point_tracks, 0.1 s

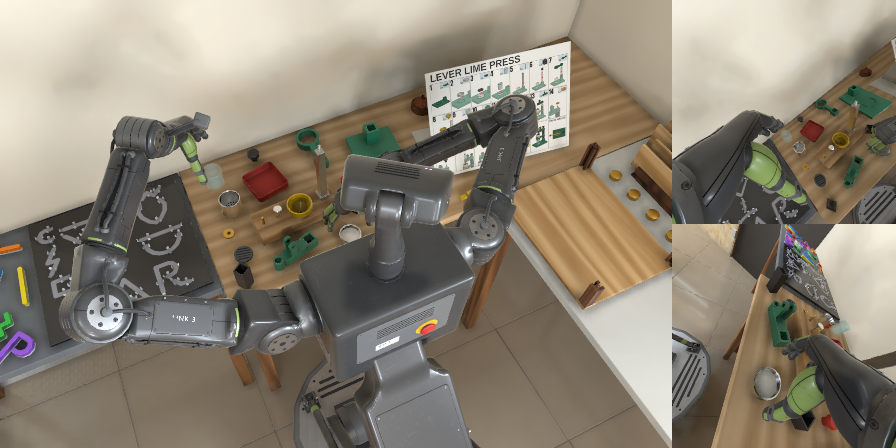R 35 -1 1502, 2 54 84, -100 9 -3, 86, tips 15 -4 124, 23 98 126, 6 97 125, -10 41 66, -22 39 60. L -273 -137 1182, 28 50 82, 15 82 -55, 96, tips 15 12 123, 21 -106 124, 4 -106 125, -13 -107 122, -28 -104 102. Base. Camera 1309, -3 -56 -83
0: (348.5, 195.7, 1.402)
1: (369.0, 221.0, 1.504)
2: (328.1, 224.5, 1.501)
3: (0.015, -0.004, 0.124)
4: (0.023, 0.098, 0.126)
5: (0.006, 0.097, 0.125)
6: (-0.010, 0.041, 0.066)
7: (-0.022, 0.039, 0.060)
10: (170.5, 117.5, 1.084)
11: (201.6, 177.8, 1.150)
12: (200.2, 134.6, 1.214)
13: (0.015, 0.012, 0.123)
14: (0.021, -0.106, 0.124)
15: (0.004, -0.106, 0.125)
16: (-0.013, -0.107, 0.122)
17: (-0.028, -0.104, 0.102)
base: (0.000, 0.000, 0.000)

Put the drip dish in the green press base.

0: (349.2, 198.6, 1.413)
1: (367.4, 224.0, 1.514)
2: (330.8, 227.1, 1.511)
3: (0.015, 0.002, 0.124)
4: (0.023, 0.094, 0.126)
5: (0.006, 0.092, 0.125)
6: (-0.010, 0.040, 0.066)
7: (-0.021, 0.039, 0.060)
10: (170.5, 117.5, 1.084)
11: (201.6, 177.8, 1.150)
12: (200.2, 134.7, 1.214)
